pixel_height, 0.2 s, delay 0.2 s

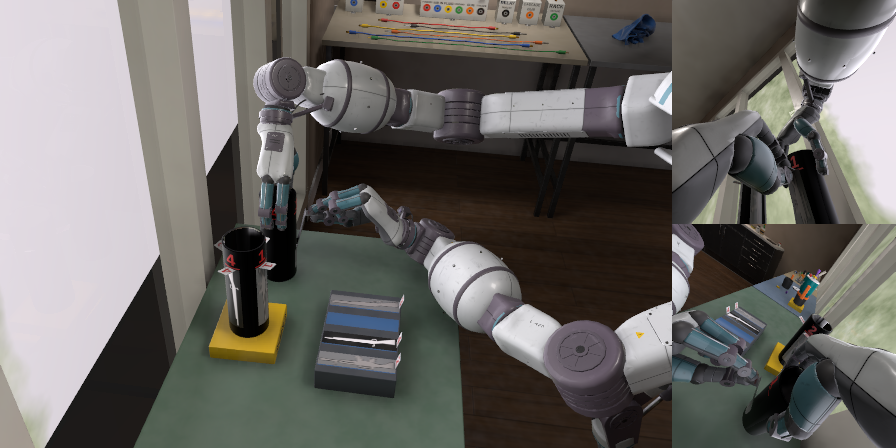R -85 682 1009, 1 100 1, -13 1 -99, 66, tips 22 14 154, 30 99 154, 5 101 154. L -10 686 1005, -99 15 -7, 13 96 23, 0, tips 21 -50 153, 25 -67 154, 9 -56 78. Camera 846, 2 58 82, 100 -4 0

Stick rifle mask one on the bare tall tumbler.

R280210160500500500485t500520498i500489498m500491499 L319213157500500500501t502494498i501506498m500500500
